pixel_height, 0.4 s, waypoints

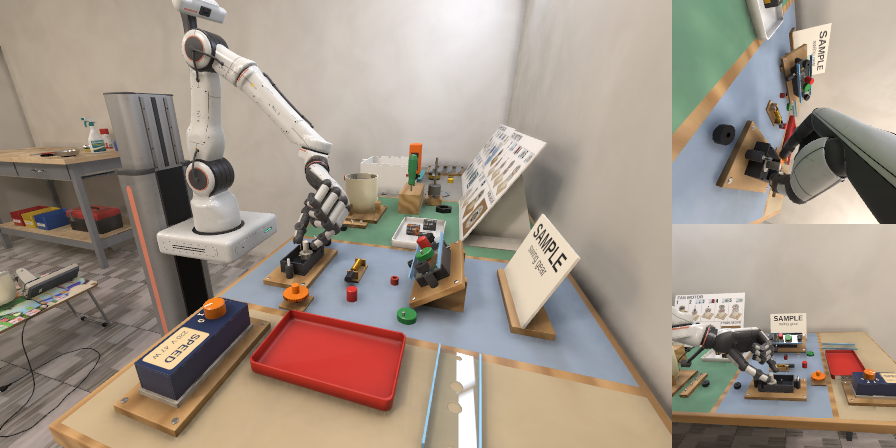R -72 276 659, -48 63 -62, 78 -2 -62, 16, tips 21 40 177, 22 93 178, 9 62 105, -14 57 93, -31 55 84. Base. Camera 340, -1 34 94, 100 3 0

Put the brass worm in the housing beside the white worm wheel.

R310224096502499499508t500494500i499505500m500500500r500500500l501501500 B500500500
